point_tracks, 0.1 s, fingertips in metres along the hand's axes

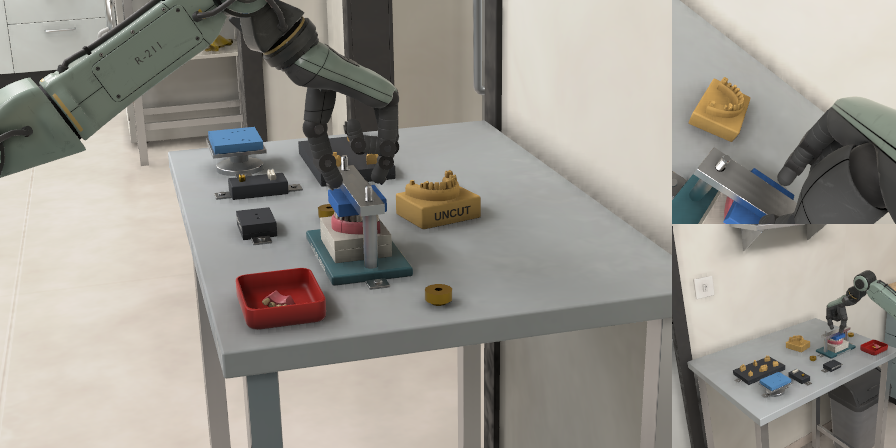R 24 -61 1305, 5 94 34, 98 -12 17, 18, tips 19 30 149, 20 83 150, 8 52 87, -13 48 78. Camera 495, -4 -94 -34
0: (350.7, 69.1, 1.264)
1: (339.5, 172.4, 1.301)
2: (371.6, 168.8, 1.308)
3 thumb: (0.019, 0.030, 0.149)
4 index: (0.020, 0.083, 0.150)
5 middle: (0.008, 0.052, 0.087)
6 ring: (-0.013, 0.048, 0.078)

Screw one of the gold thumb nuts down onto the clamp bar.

0: (349.6, 57.7, 1.264)
1: (337.2, 161.5, 1.301)
2: (371.0, 157.7, 1.308)
3 thumb: (0.019, 0.027, 0.149)
4 index: (0.020, 0.085, 0.150)
5 middle: (0.008, 0.052, 0.089)
6 ring: (-0.013, 0.048, 0.079)
